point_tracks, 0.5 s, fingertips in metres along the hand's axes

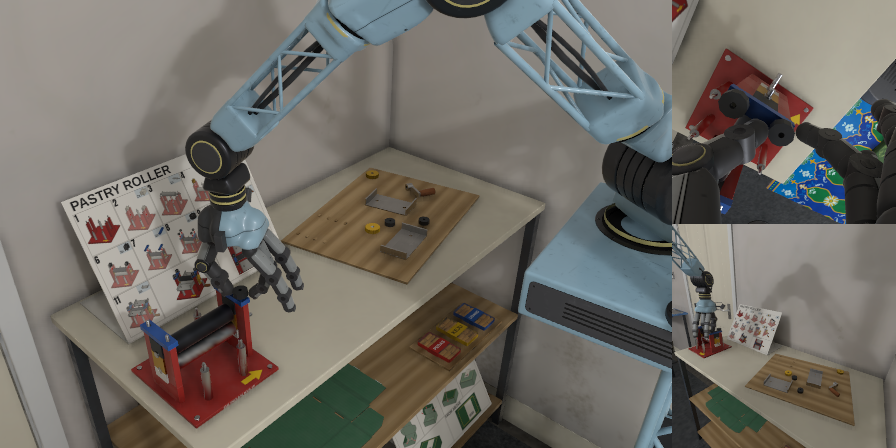R -169 111 1143, 4 84 54, 98 7 -18, 28, tips 0 -28 175, 30 95 176, 0 23 178, -30 95 176. Camera 1707, -1 -85 -52
0: (232.1, 229.4, 1.077)
1: (227.7, 284.3, 1.147)
2: (253.2, 286.7, 1.138)
3 thumb: (0.000, -0.028, 0.175)
4 index: (0.030, 0.095, 0.176)
5 middle: (0.000, 0.023, 0.178)
6 ring: (-0.030, 0.095, 0.176)

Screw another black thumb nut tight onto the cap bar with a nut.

0: (232.8, 225.5, 1.075)
1: (224.2, 286.4, 1.130)
2: (253.2, 279.3, 1.147)
3 thumb: (0.000, -0.029, 0.175)
4 index: (0.030, 0.116, 0.164)
5 middle: (0.000, 0.026, 0.178)
6 ring: (-0.030, 0.113, 0.166)
